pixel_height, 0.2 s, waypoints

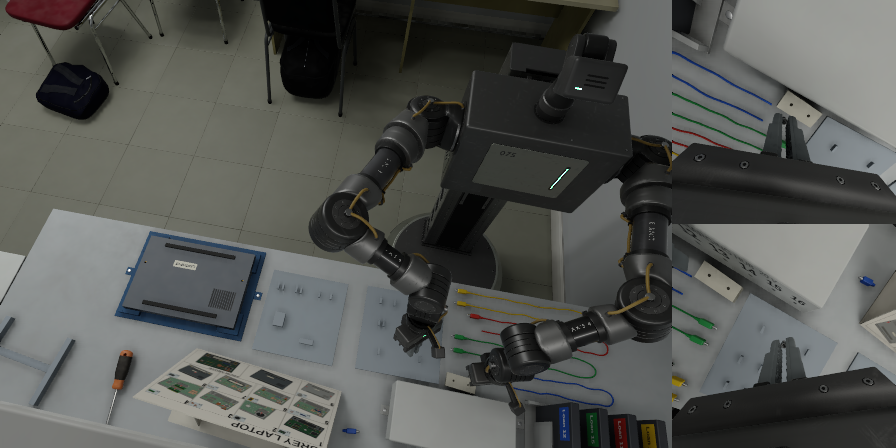R 198 1130 191, -2 94 -33, -84 -19 -51, 8. L 373 1168 124, -2 100 -3, -100 -3 -9, 7. Base. Camera 1239, 0 90 44, 100 0 0

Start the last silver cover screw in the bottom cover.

R412348115500466511492 L492360093493469510493 B500500501
